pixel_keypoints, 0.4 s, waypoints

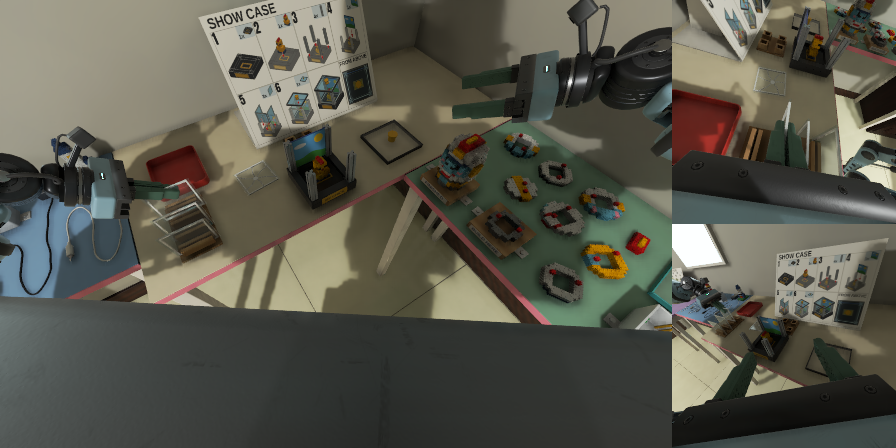R 224 -222 443, -83 -12 54, 41 -79 45, 80. L -337 -66 524, 67 -2 74, 53 71 -46, 2. Base. Head 3 60. Camera 525, 0 -50 -87

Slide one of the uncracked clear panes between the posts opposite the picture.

R716290501622334500632285501 L289361321376391360373383357 B500500500 E501500
